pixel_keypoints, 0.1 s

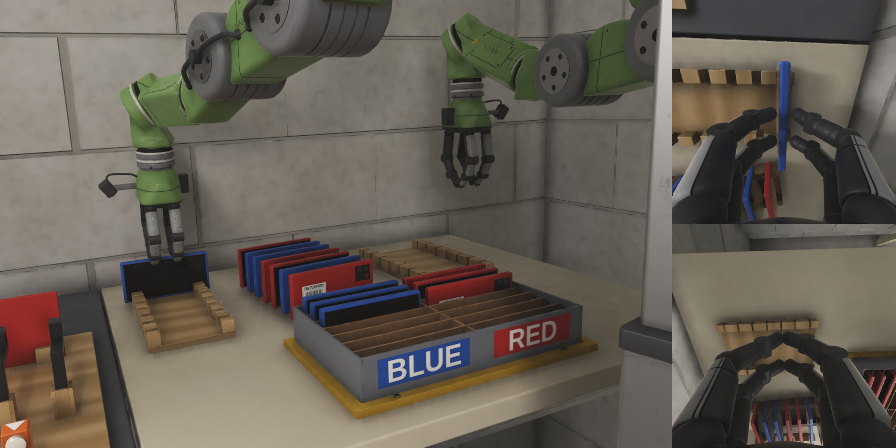R 248 -84 1108, 4 98 19, 42 16 -89, 0, tips 18 -7 146, 18 6 146, -18 7 146, -18 -6 146. L -293 50 1000, 0 96 29, -42 -27 87, 16, tips 18 16 146, 18 -16 146, -18 -16 147, -18 15 146. Base. Camera 317, -4 -98 -20

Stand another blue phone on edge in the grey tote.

R629336500t500503499i500497499m500497498r500504499 L323446501328543499330552504t500500500i500501500m500500500r500500500 B500500500
